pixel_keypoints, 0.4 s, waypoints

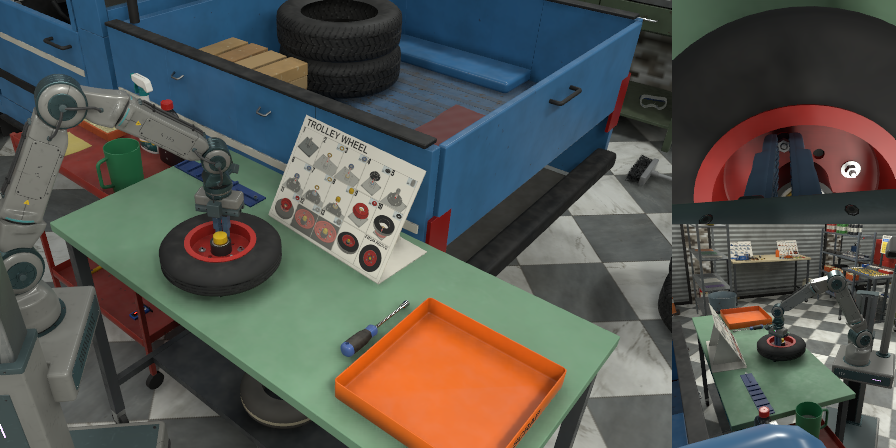R -287 23 1688, -1 82 57, 98 14 -17, 9. Base. Camera 1939, 1 -82 -57

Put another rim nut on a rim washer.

R383453500380509504393516496 B500500500
